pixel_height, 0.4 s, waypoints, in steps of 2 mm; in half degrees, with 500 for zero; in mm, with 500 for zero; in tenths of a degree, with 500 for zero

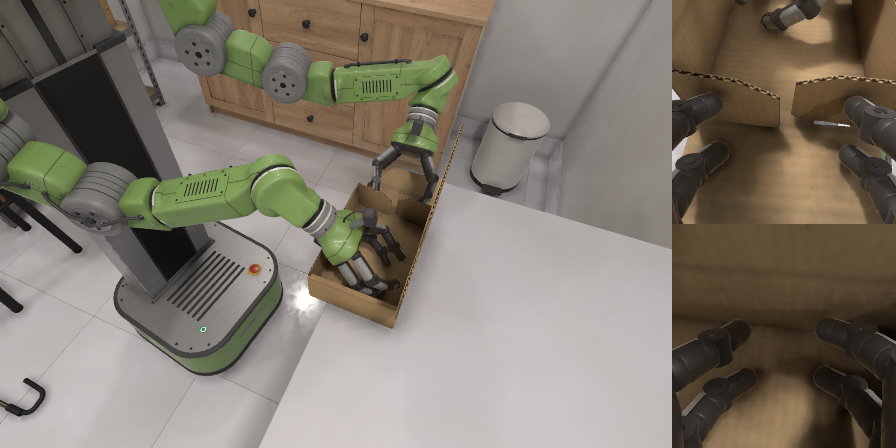R 104 573 342, 75 63 -21, -27 0 -96, 39, tips 18 -28 146, 18 28 146, -18 28 147, -18 -27 146. L 138 567 517, -28 58 -76, -94 0 35, 76, tips 18 45 147, 18 -47 146, -18 -46 147, -18 47 147. Base. Camera 1383, 1 79 61, 100 -2 0

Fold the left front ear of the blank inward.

R386276395501500502501t500499500i500500500m500499502r500495502 L390214408498502500548t501526497i500476498m500484500r500515500 B500500500
